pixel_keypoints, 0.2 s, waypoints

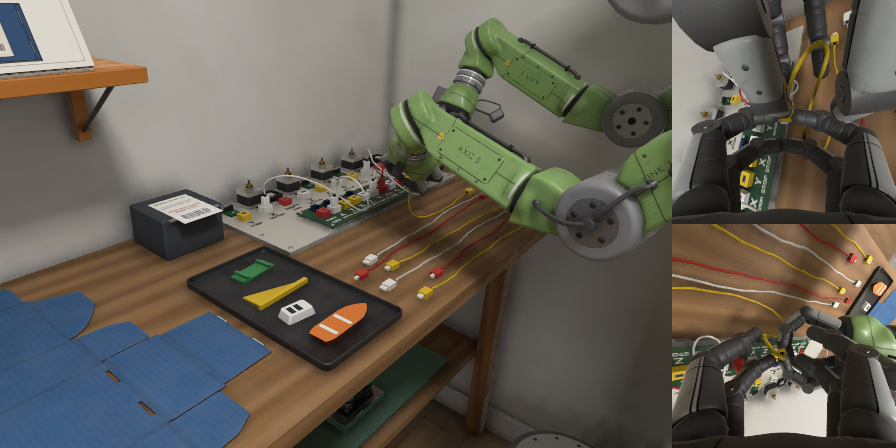R 193 -135 1018, -44 90 1, -25 -11 -96, 49, tips 19 -31 146, 18 33 146, -18 21 147, -18 -18 146. L 148 -100 1034, 8 23 97, 74 64 -21, 11, tips 18 14 130, 18 -13 130, -18 -6 130, -18 6 130. Base. Camera 416, 1 -91 -41

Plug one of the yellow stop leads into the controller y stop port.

R620324500595410497593399503t500500500i500500500m500500500r500500500 L575393500575430501567420499t500496498i500506497m500504498r500495498 B500500500
